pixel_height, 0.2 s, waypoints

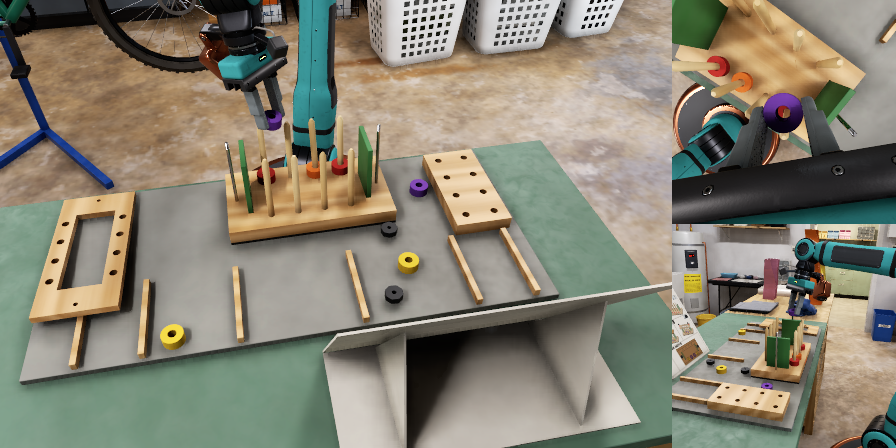R -122 539 824, 20 97 -14, -55 -1 -84, 35. Camera 749, -1 70 72, 100 1 0

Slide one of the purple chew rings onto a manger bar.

R280110203491560491490
